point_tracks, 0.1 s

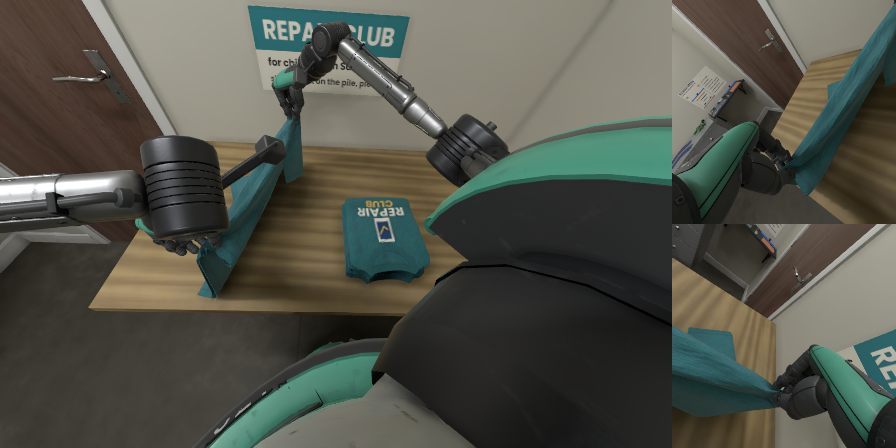R -122 -300 613, -6 43 90, -91 -39 12, 0, tips 14 34 125, 23 48 125, 2 50 126, -12 47 122, -28 49 110. L -207 23 368, -9 58 81, 80 53 -28, 1, tips 15 -35 125, 21 -50 126, 5 -50 126, -13 -48 122, -27 -49 110. Base. Head -38 49. Camera 532, 5 -60 -80
0: (284.3, 67.0, 0.505)
1: (293.7, 114.6, 0.612)
2: (287.0, 112.1, 0.614)
3: (0.014, 0.034, 0.125)
4: (0.023, 0.048, 0.125)
5: (0.002, 0.050, 0.126)
6: (-0.012, 0.047, 0.122)
7: (-0.028, 0.049, 0.110)
10: (172.8, 184.5, 0.271)
11: (212.9, 240.4, 0.365)
12: (204.7, 233.5, 0.371)
13: (0.015, -0.035, 0.125)
14: (0.021, -0.050, 0.126)
15: (0.005, -0.050, 0.126)
16: (-0.013, -0.048, 0.122)
17: (-0.027, -0.049, 0.110)
base: (0.000, 0.000, 0.000)
head: (-0.668, 0.861)

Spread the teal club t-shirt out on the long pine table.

0: (281.7, 54.3, 0.474)
1: (291.8, 107.4, 0.579)
2: (285.1, 104.7, 0.582)
3: (0.018, 0.068, 0.110)
4: (0.019, 0.032, 0.117)
5: (0.005, 0.041, 0.121)
7: (-0.027, 0.049, 0.110)
10: (127.7, 171.2, 0.241)
11: (182.9, 235.2, 0.336)
12: (175.6, 227.4, 0.342)
13: (0.019, -0.067, 0.111)
14: (0.019, -0.031, 0.116)
15: (0.004, -0.042, 0.121)
16: (-0.012, -0.047, 0.122)
